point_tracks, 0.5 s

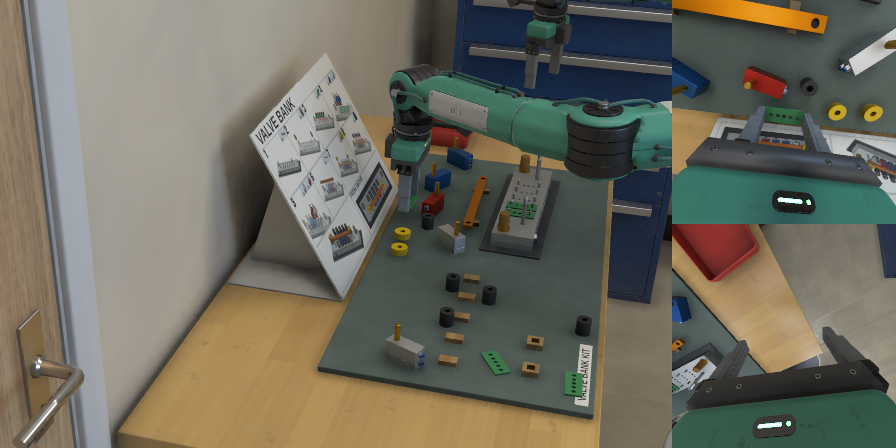R 435 -314 2131, -2 89 46, 57 -37 73, 110. L 130 -48 1821, -3 89 46, -29 43 -85, 53. Base. Camera 837, 2 -89 -46
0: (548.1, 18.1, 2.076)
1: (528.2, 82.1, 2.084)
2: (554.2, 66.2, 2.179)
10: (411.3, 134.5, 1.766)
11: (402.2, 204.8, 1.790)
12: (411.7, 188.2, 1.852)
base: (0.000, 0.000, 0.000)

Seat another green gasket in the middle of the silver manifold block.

0: (547.8, 18.3, 2.077)
1: (527.9, 82.4, 2.084)
2: (553.9, 66.4, 2.179)
10: (416.1, 120.6, 1.755)
11: (406.5, 190.1, 1.784)
12: (417.0, 176.5, 1.836)
